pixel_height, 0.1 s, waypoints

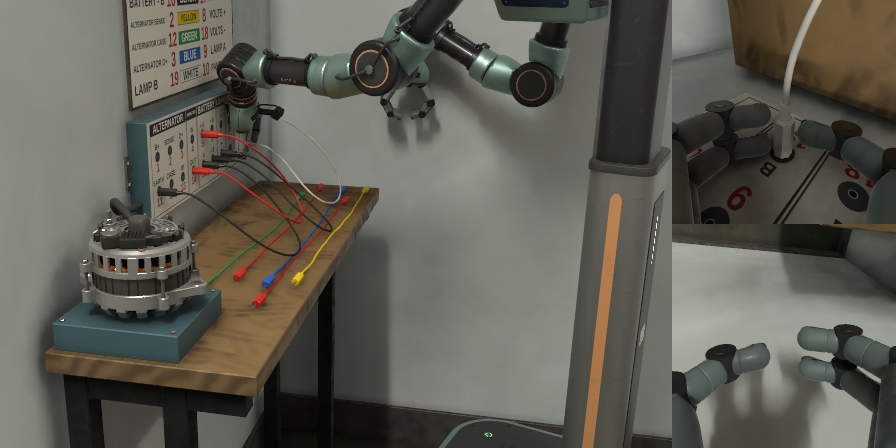R 172 342 1960, -3 98 19, -100 -4 6, 18, tips 0 -18 130, 12 17 131, -12 17 130. L -188 372 1750, -2 80 60, -18 59 -79, 17, tips 0 18 129, 12 -17 130, -12 -16 130. Base. Camera 501, 0 30 95, 100 -1 0

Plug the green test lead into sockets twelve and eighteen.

R405117159500500500499t500500500i500500500m500499500 L255141143500500500501t500500500i500500500m500500500 B500501500
